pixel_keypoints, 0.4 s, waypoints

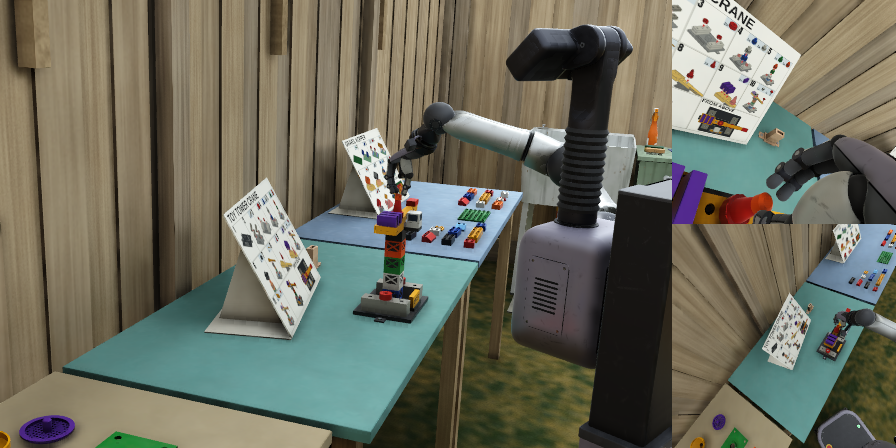R 146 -79 1799, -4 97 25, -65 -21 73, 18, tips 12 23 104, 20 54 105, 5 54 105, -8 34 52. Base. Camera 651, 4 -97 -25

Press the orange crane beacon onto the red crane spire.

R565371500566450502557447498t500504500i500495500m500495500r500499503
